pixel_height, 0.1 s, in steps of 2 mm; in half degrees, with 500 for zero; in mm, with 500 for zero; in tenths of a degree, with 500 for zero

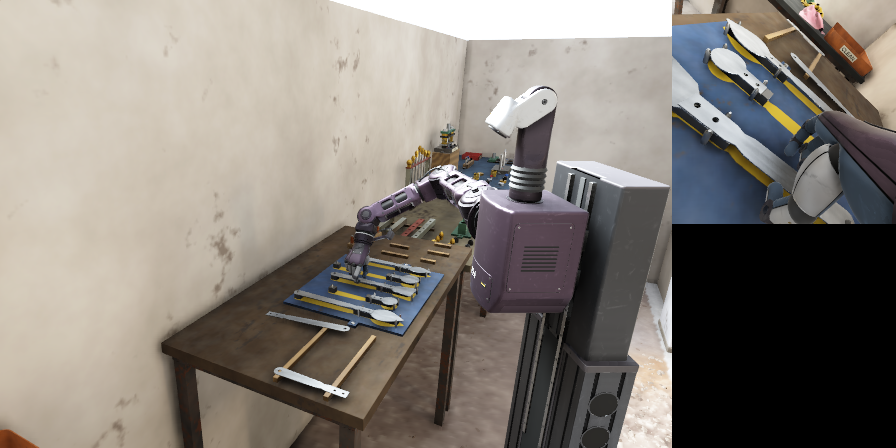R 85 618 1274, 5 100 0, -46 2 -89, 20, tips 14 17 91, 14 60 92, 6 37 55, -8 35 48, -18 35 44. Base. Camera 1462, 0 32 95, 100 -1 0

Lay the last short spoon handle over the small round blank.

R360280422500500500501t500500500i500502500m500500505r500499504l500499503 B500500500
